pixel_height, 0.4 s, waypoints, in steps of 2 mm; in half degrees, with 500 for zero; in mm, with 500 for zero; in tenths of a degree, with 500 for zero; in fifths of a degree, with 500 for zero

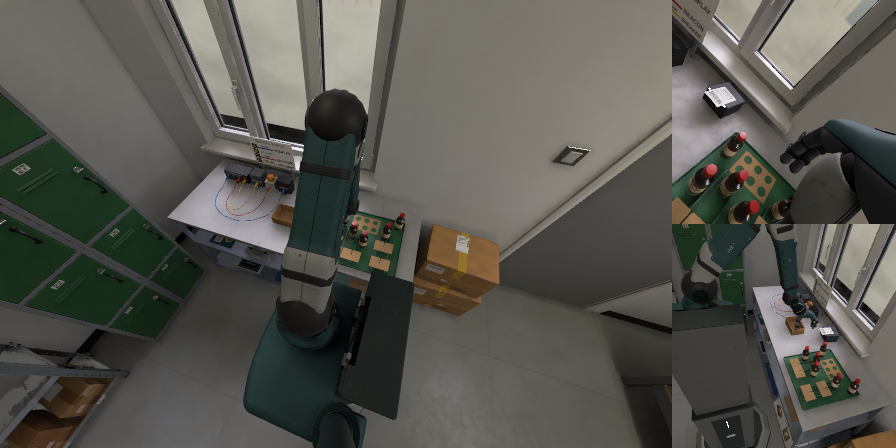R 51 742 577, 0 100 0, 27 0 96, 77, tips 15 1 124, 21 93 125, 4 93 125. Base. Head -72 54. Camera 1875, 0 81 58, 100 0 0

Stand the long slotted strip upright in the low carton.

R346228513500500500501t500499500m500501500 B500500500
